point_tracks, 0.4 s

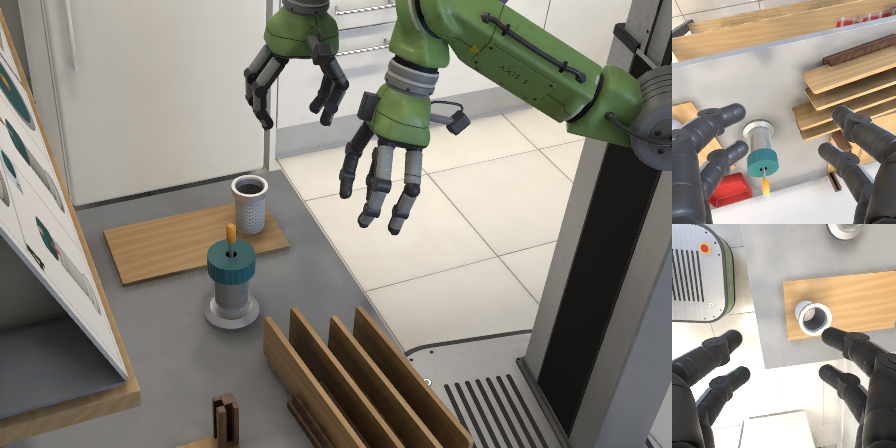R -59 -152 1255, -14 81 57, -93 9 -36, 66, tips 18 -42 147, 18 40 147, -18 40 147, -18 -40 147. L 41 -24 1135, -28 89 36, 26 43 -86, 72, tips 18 47 147, 18 -40 147, -18 -40 147, -18 40 147. Camera 865, 6 -78 -63
0: (301.6, 27.8, 1.187)
1: (321.0, 108.9, 1.270)
2: (260.8, 112.1, 1.239)
3: (0.018, -0.042, 0.147)
4: (0.018, 0.040, 0.147)
5: (-0.018, 0.040, 0.147)
6: (-0.018, -0.040, 0.147)
10: (399.0, 111.4, 1.093)
11: (380.3, 219.0, 1.096)
12: (358.2, 188.1, 1.175)
13: (0.018, 0.047, 0.147)
14: (0.018, -0.040, 0.147)
15: (-0.018, -0.040, 0.147)
16: (-0.018, 0.040, 0.147)

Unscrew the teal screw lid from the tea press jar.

0: (285.4, 38.9, 1.132)
1: (303.3, 123.9, 1.214)
2: (243.2, 126.8, 1.182)
3: (0.018, -0.041, 0.147)
4: (0.018, 0.038, 0.147)
5: (-0.018, 0.038, 0.147)
6: (-0.018, -0.038, 0.147)
10: (396.2, 112.2, 1.108)
11: (338.8, 201.7, 1.097)
12: (369.2, 201.3, 1.175)
13: (0.018, 0.041, 0.146)
14: (0.018, -0.041, 0.147)
15: (-0.018, -0.041, 0.147)
16: (-0.018, 0.041, 0.147)
